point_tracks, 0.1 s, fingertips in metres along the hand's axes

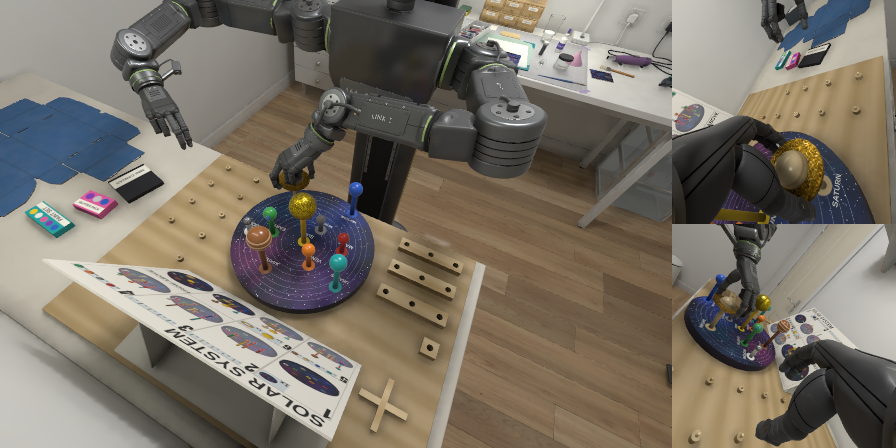R -353 -194 730, 13 79 59, 57 43 -70, 59, tips 13 3 104, 20 75 105, 5 75 105, -8 34 56, -18 33 50. L -96 -104 740, -6 59 81, 94 -24 25, 67, tips 14 1 104, 18 -79 106, 4 -78 105, -9 -34 56, -18 -33 49. Base. Camera 1488, 6 -61 -79
0: (156.4, 83.0, 0.659)
1: (176.9, 134.3, 0.757)
2: (185.0, 142.6, 0.702)
3 thumb: (0.013, 0.003, 0.104)
4 index: (0.020, 0.075, 0.105)
5 middle: (0.005, 0.075, 0.105)
6 ring: (-0.008, 0.034, 0.056)
7 little: (-0.018, 0.033, 0.050)
10: (291.1, 136.2, 0.643)
11: (311.5, 174.3, 0.751)
12: (275.0, 182.1, 0.729)
13 thumb: (0.014, 0.001, 0.104)
14 index: (0.018, -0.079, 0.106)
15 middle: (0.004, -0.078, 0.105)
16 ring: (-0.009, -0.034, 0.056)
17 little: (-0.018, -0.033, 0.049)
base: (0.000, 0.000, 0.000)

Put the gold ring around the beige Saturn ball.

0: (156.4, 82.9, 0.659)
1: (176.9, 134.3, 0.758)
2: (185.0, 142.6, 0.702)
6 ring: (-0.008, 0.034, 0.055)
10: (290.9, 130.9, 0.634)
11: (312.7, 170.0, 0.742)
12: (273.6, 178.2, 0.719)
13 thumb: (0.014, 0.003, 0.104)
14 index: (0.018, -0.081, 0.106)
15 middle: (0.004, -0.083, 0.105)
16 ring: (-0.009, -0.034, 0.055)
